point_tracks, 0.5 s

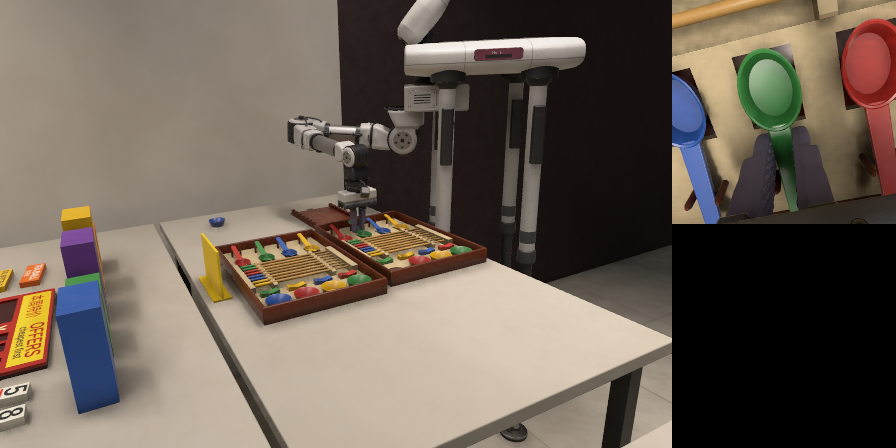R 68 13 1510, 4 95 30, -89 17 -42, 14. Base. Camera 492, -4 -95 -30
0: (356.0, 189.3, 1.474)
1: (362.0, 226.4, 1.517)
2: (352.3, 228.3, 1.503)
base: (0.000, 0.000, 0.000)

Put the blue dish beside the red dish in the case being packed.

0: (355.3, 183.2, 1.469)
1: (363.5, 220.2, 1.515)
2: (349.4, 222.9, 1.495)
